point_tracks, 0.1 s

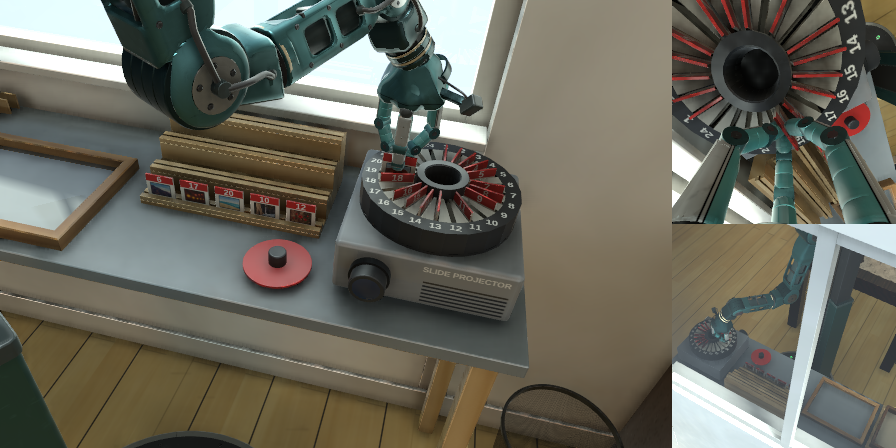R 94 -98 797, -9 78 62, -96 11 -27, 0, tips 0 -6 151, 9 5 152, -5 3 152. Base. Camera 591, 7 -77 -63
0: (413.3, 79.2, 0.722)
1: (405.2, 155.8, 0.799)
2: (392.6, 156.8, 0.794)
3: (0.000, -0.006, 0.151)
4: (0.009, 0.005, 0.152)
5: (-0.005, 0.003, 0.152)
base: (0.000, 0.000, 0.000)

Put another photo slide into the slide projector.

0: (413.2, 79.2, 0.722)
1: (409.0, 155.4, 0.801)
2: (388.6, 157.1, 0.792)
3: (0.000, 0.006, 0.142)
4: (-0.011, -0.006, 0.137)
5: (0.012, -0.007, 0.137)
